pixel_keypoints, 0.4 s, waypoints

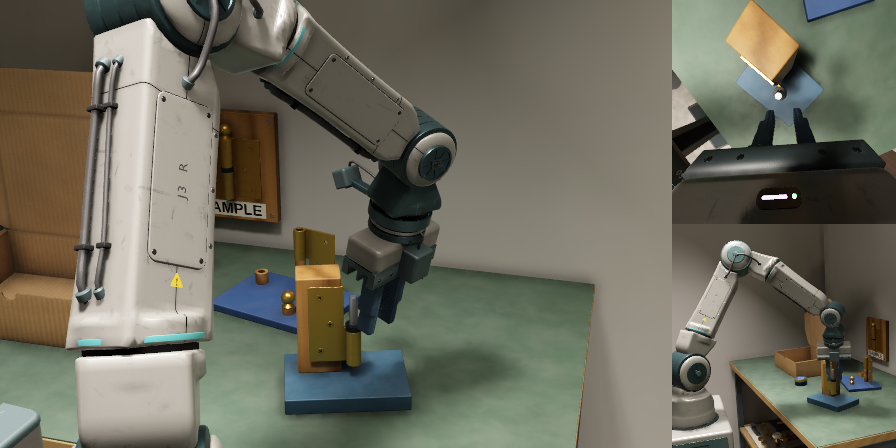R 48 108 1112, -15 85 51, 67 -29 69, 26. Base. Camera 1494, -1 -93 -38

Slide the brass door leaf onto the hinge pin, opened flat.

R589471534546598537567578537 B500500500
